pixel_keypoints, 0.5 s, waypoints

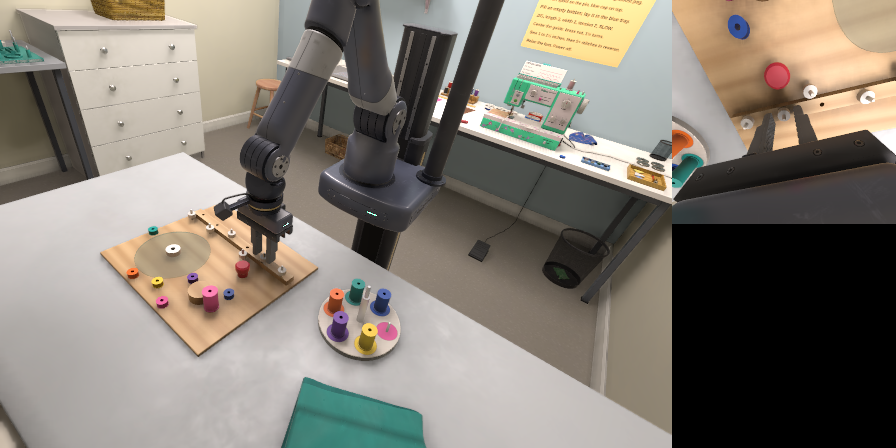R -155 62 743, -13 80 59, -80 -44 41, 29. Base. Camera 546, 14 -80 -58

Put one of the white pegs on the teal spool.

R428478507433550511423540502 B500500500
